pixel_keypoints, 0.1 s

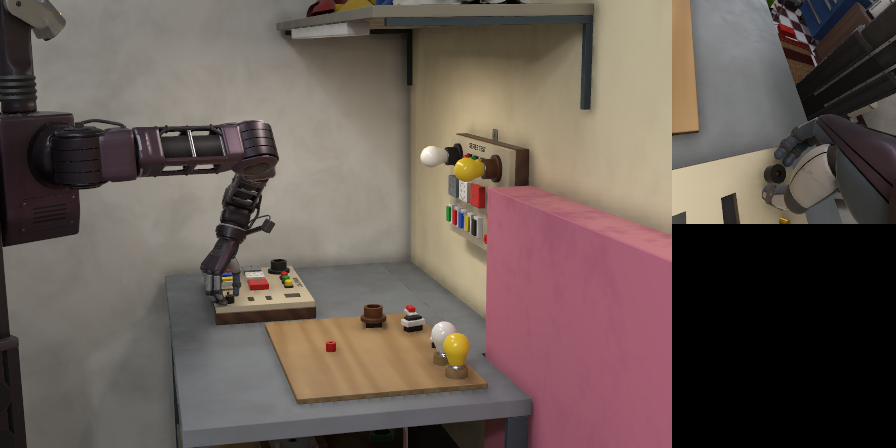R -224 150 2000, 15 92 35, -61 37 -70, 28, tips 13 18 104, 20 59 105, 6 59 105, -8 34 56, -18 33 50. Base. Camera 564, -2 -98 -18

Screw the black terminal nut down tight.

R386528497397597503388615496t501499500i500501500m500500500r500500500l500500500 B500500500
